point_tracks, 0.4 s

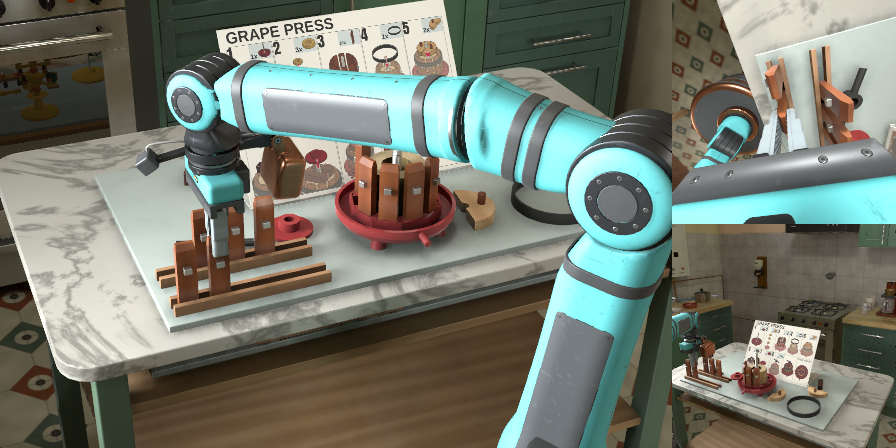R -160 27 1517, 0 86 51, -39 -48 79, 10. Camera 914, 1 -86 -52
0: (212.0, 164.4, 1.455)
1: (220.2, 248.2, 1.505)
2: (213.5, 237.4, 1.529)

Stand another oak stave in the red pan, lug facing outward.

0: (212.8, 150.0, 1.446)
1: (219.8, 233.0, 1.500)
2: (215.3, 225.8, 1.515)
